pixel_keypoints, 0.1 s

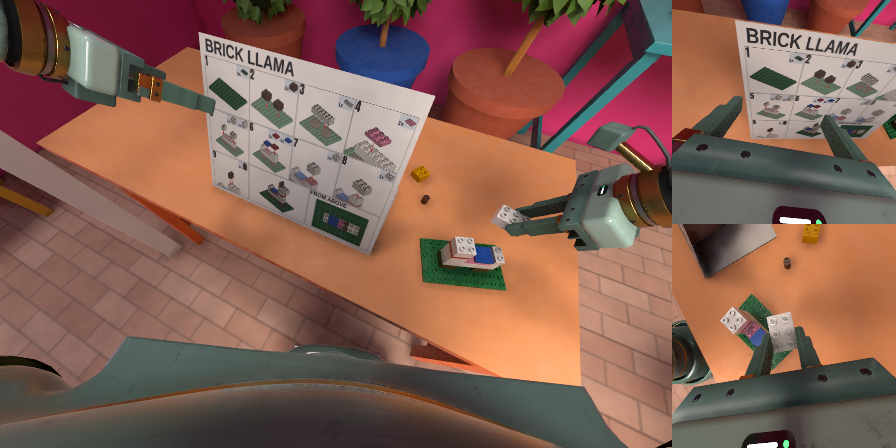R 311 -5 378, -33 18 93, 64 -68 36, 31. L -236 -203 337, 41 -17 90, 81 52 -27, 110. Base. Camera 453, 0 -47 -88

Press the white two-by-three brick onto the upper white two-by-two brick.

R777458463667507471668492446 L223233501 B500500500
